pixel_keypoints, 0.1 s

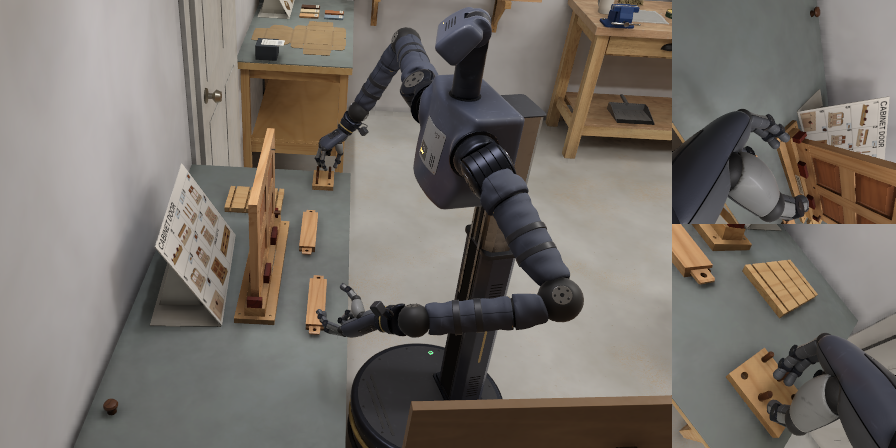R -22 -211 2423, -4 82 56, -94 16 -30, 24, tips 15 27 124, 24 66 125, 6 67 125, -10 40 66, -21 39 59. L -6 185 1599, -54 -53 66, 62 -78 -12, 67, tips 15 -6 124, 24 -88 126, 6 -88 126, -10 -40 66, -22 -39 59. Base. Camera 1268, 5 -82 -56

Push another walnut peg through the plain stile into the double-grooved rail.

R494375505501418505486421504t500500500i499500500m500500500r500500500l500500500 L525662500509591500484637500t500500500m500500500r500500500l501500499 B500500500
